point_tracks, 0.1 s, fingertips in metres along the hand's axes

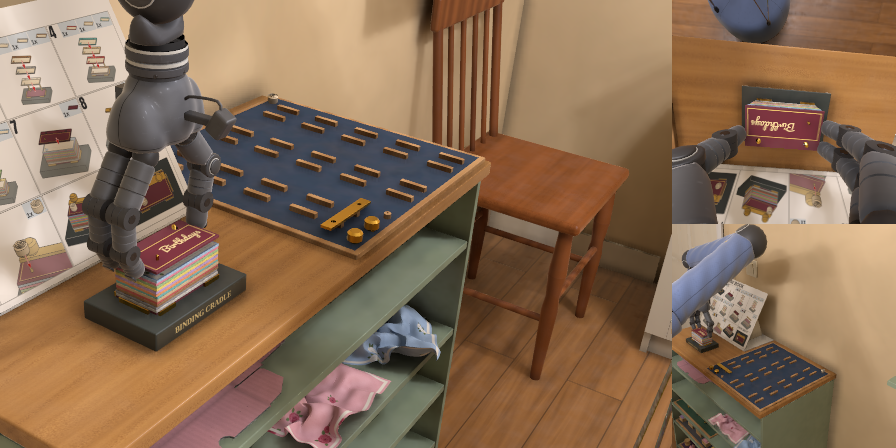R -184 10 949, -7 88 46, -51 36 -78, 96, tips 0 -61 177, 15 58 178, -15 57 178. Camera 1346, 7 -88 -46
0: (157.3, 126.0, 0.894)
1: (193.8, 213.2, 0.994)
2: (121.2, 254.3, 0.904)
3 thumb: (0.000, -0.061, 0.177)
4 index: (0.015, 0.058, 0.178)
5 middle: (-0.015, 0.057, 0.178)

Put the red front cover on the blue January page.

0: (156.1, 126.7, 0.895)
1: (188.4, 216.2, 0.989)
2: (125.1, 252.0, 0.911)
3 thumb: (0.000, -0.052, 0.177)
4 index: (0.015, 0.053, 0.178)
5 middle: (-0.015, 0.048, 0.178)
